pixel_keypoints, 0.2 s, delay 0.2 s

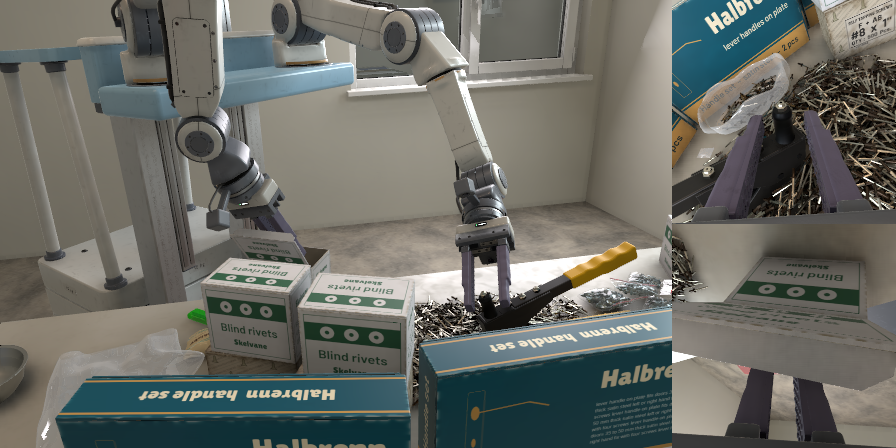R -71 45 810, 45 70 55, -82 8 56, 14. L 209 105 687, -18 71 -68, -87 21 45, 36. Camera 1144, -5 -93 -36

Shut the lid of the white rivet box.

R405397449455485455441487452 L615470578591562600630557602
